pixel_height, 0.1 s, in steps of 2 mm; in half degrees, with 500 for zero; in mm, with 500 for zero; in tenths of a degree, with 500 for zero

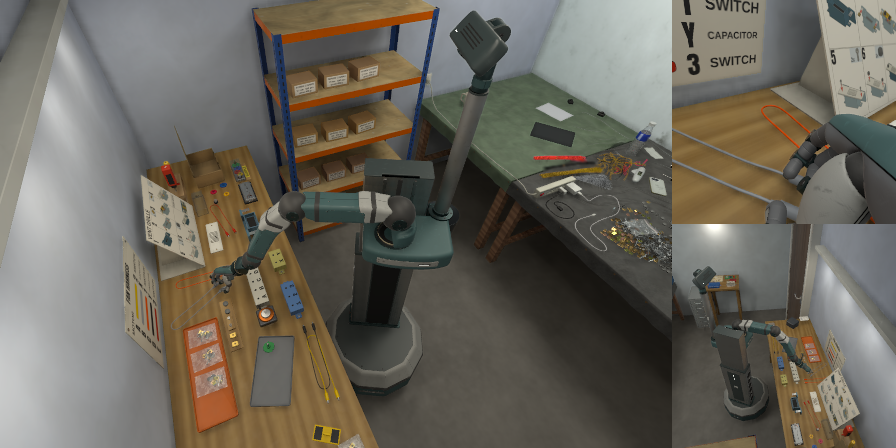R -496 1276 773, -32 85 -43, -80 0 60, 14, tips 17 26 106, 18 68 108, 6 44 75. Base. Camera 1311, 0 75 67, 100 0 0

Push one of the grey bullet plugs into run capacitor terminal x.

R219290010500500500499t500500500i500500500m500500500 B500500500
